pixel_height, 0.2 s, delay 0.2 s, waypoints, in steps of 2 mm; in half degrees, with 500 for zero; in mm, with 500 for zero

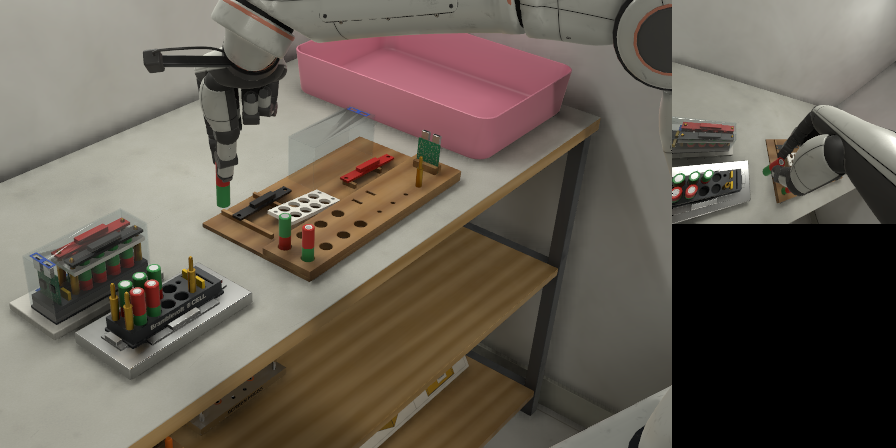R -125 609 1102, -2 100 4, -26 -5 96, 3, tips 22 49 176, 23 83 178, 10 64 89, -14 60 80, -31 59 72. Camera 1604, 2 54 84, 100 -4 0

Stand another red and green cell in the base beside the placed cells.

R171207481499519499497t501512496i502487496m500499500r500500500l501500501
